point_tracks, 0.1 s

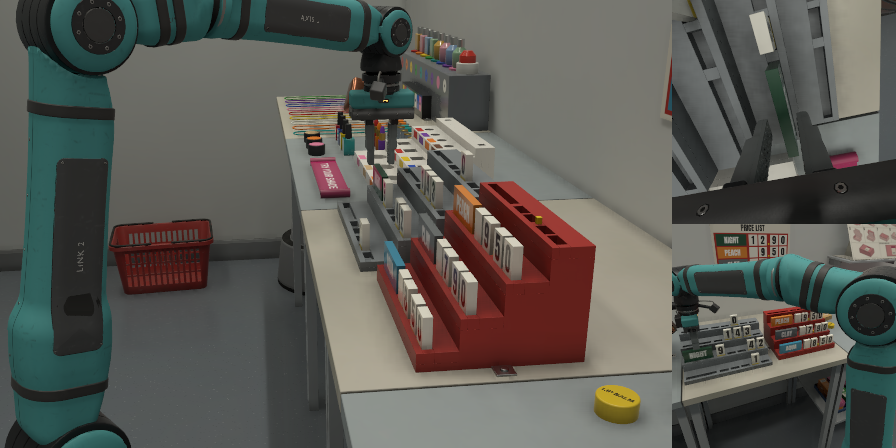R 81 -122 1380, 1 95 31, -99 4 -10, 26. Camera 432, -1 -95 -31
0: (380.4, 90.0, 1.343)
1: (392.0, 155.8, 1.382)
2: (367.1, 156.5, 1.378)

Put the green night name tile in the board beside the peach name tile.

0: (380.5, 97.0, 1.346)
1: (392.1, 162.4, 1.386)
2: (367.3, 163.2, 1.382)
